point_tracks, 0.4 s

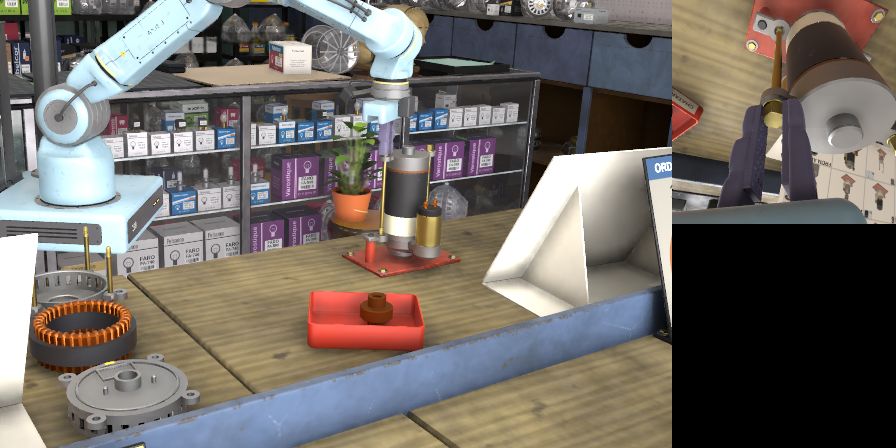R 93 -140 1507, -4 96 29, 42 -25 87, 12. Base. Camera 527, 3 -96 -29
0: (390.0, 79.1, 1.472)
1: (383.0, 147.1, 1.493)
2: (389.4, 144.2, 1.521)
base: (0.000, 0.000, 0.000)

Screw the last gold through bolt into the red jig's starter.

0: (392.1, 79.4, 1.469)
1: (382.6, 146.2, 1.501)
2: (393.1, 146.1, 1.506)
